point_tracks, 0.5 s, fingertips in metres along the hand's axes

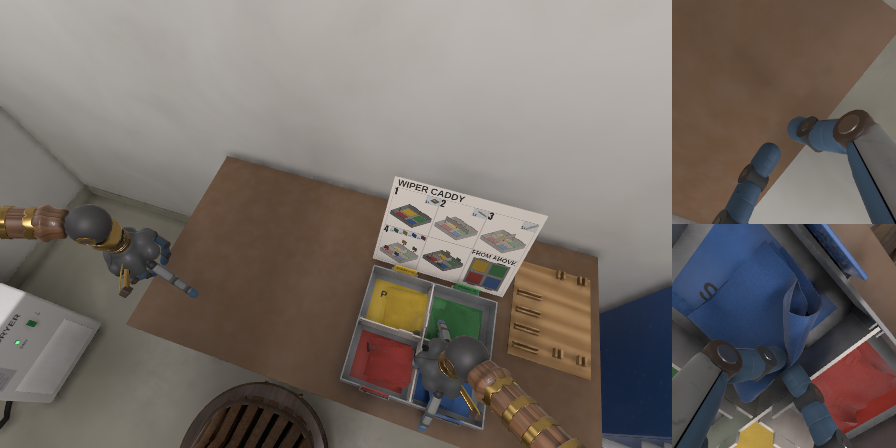R 252 392 939, 0 47 88, -95 -27 15, 1, tips 0 -11 177, 130 0 169, 0 10 177, -132 0 168. L -493 117 986, 4 41 91, -56 77 -32, 16, tips 0 18 179, 146 0 158, 0 -18 179, -146 0 157. Base. Camera 1090, 0 -48 -88
0: (443.0, 366.4, 0.833)
1: (434.8, 373.1, 0.938)
2: (426.8, 370.4, 0.941)
3 thumb: (0.000, -0.011, 0.177)
4 index: (0.130, 0.000, 0.169)
5 middle: (0.000, 0.010, 0.177)
6 ring: (-0.132, 0.000, 0.168)
10: (132.7, 250.4, 0.877)
11: (152.2, 270.5, 0.980)
12: (161.7, 259.9, 0.992)
13 thumb: (0.000, 0.018, 0.179)
14 index: (0.146, 0.000, 0.158)
15 middle: (0.000, -0.018, 0.179)
16 ring: (-0.146, 0.000, 0.157)
base: (0.000, 0.000, 0.000)

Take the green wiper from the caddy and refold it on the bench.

0: (444.4, 365.6, 0.823)
1: (438.9, 373.5, 0.926)
2: (424.9, 368.8, 0.931)
3 thumb: (0.000, -0.018, 0.178)
4 index: (0.146, 0.000, 0.157)
5 middle: (0.000, 0.019, 0.179)
6 ring: (-0.146, 0.000, 0.157)
10: (132.6, 250.4, 0.877)
11: (152.2, 270.5, 0.980)
12: (161.7, 259.9, 0.992)
